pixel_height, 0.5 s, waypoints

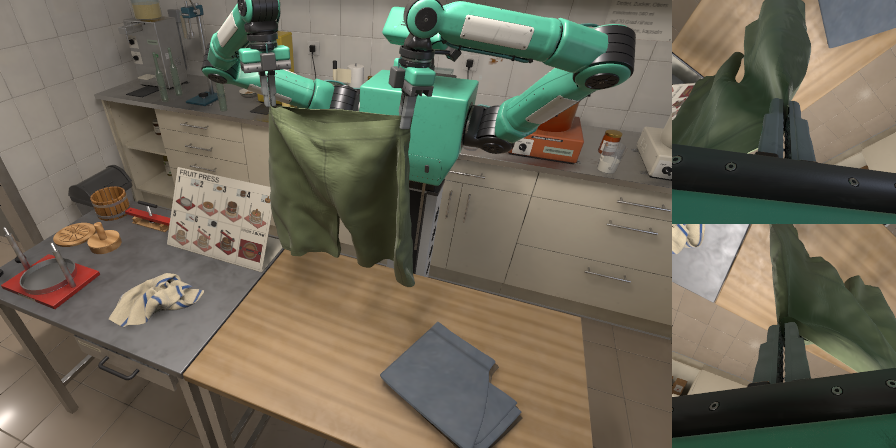R -164 339 1001, 3 100 -8, 94 0 35, 3. L 147 339 859, -9 100 -2, 24 0 -97, 3. Camera 985, 0 58 82, 100 0 0

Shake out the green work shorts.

R267111622500500500501 L400134622500500500497
